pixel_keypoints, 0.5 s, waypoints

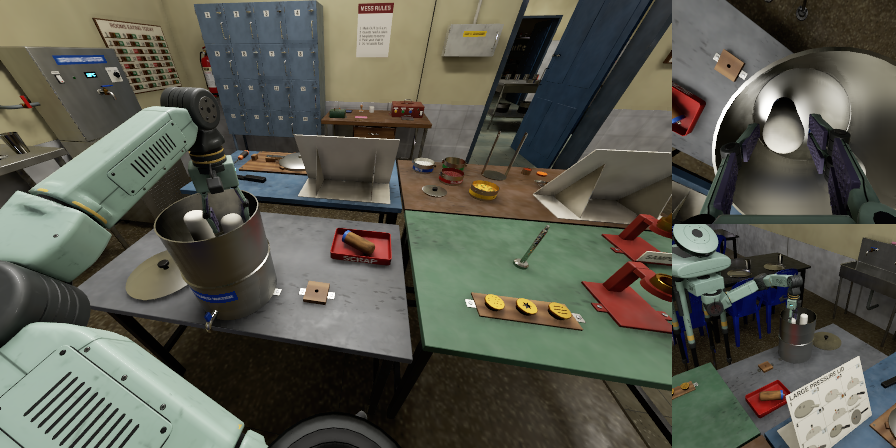R -260 -12 553, 0 80 61, -90 26 -34, 61. Base. Camera 608, 0 -79 -61

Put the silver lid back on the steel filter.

R341389411379451456348471430 B500500500
